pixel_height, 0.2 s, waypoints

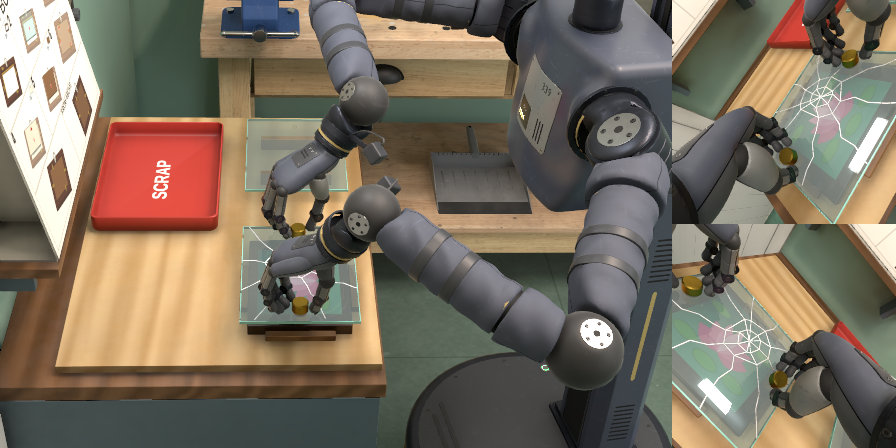R -24 1024 1382, 1 100 -1, -95 0 -33, 24, tips 14 27 124, 21 67 126, 4 65 125, -13 66 122, -28 68 109. L -15 1023 1206, 0 100 -1, 90 -1 -43, 26, tips 14 -27 124, 21 -68 126, 4 -68 125, -13 -68 122, -28 -70 109. Base. Camera 1092, 2 59 81, 100 -3 0

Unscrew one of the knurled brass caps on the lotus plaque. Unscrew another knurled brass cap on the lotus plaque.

R297225069501602500493t501504501i500495500m500497501r500496500l501496500 L300299070501601500491t501495500i500506500m500505500r500505500l500505500 B500500500
